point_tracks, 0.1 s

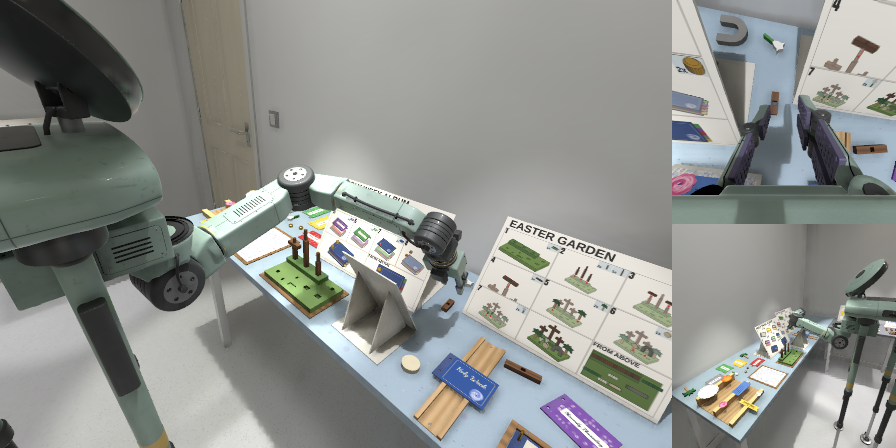R 309 153 838, 42 54 73, 76 22 -61, 35. Base. Camera 1439, 2 -89 -46
0: (443.9, 259.9, 0.751)
1: (441.6, 277.4, 0.855)
2: (462.0, 284.2, 0.822)
base: (0.000, 0.000, 0.000)

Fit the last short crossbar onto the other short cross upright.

0: (443.8, 262.0, 0.774)
1: (440.9, 277.4, 0.880)
2: (460.1, 285.7, 0.846)
